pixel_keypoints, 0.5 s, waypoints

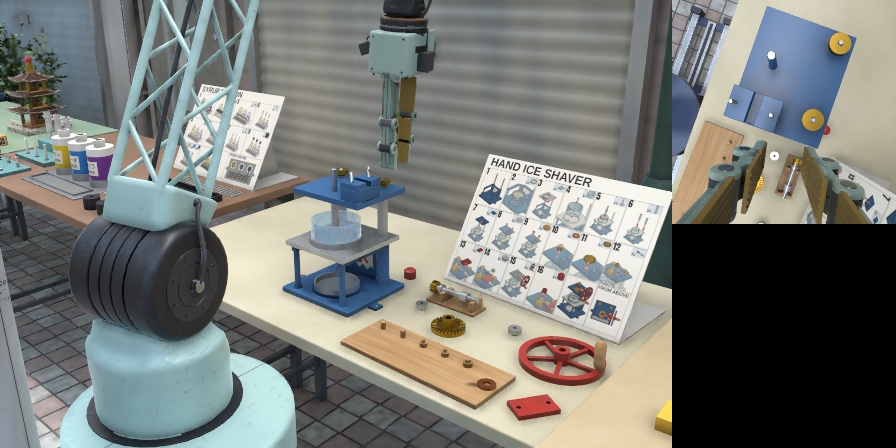R 119 -141 1425, -3 93 38, 53 -31 79, 44. Base. Camera 686, -3 -94 -35

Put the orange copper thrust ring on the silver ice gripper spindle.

R625425412594517416600499424 B500500500
